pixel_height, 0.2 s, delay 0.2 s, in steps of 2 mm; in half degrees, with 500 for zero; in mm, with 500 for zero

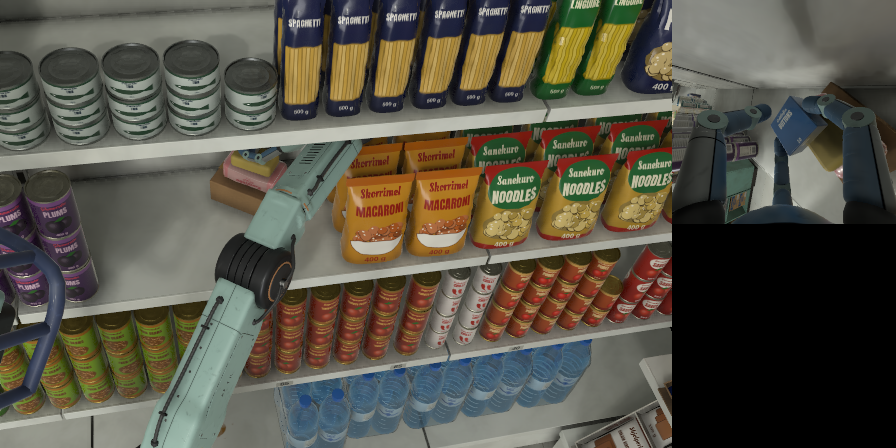R -90 1053 1086, -80 51 32, 48 86 -18, 46, tips 0 -25 144, 31 13 146, -32 14 146. Camera 2234, 6 77 63, 100 -8 0

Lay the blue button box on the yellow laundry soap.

R253140582499500498485t500500499i487498497m512498497
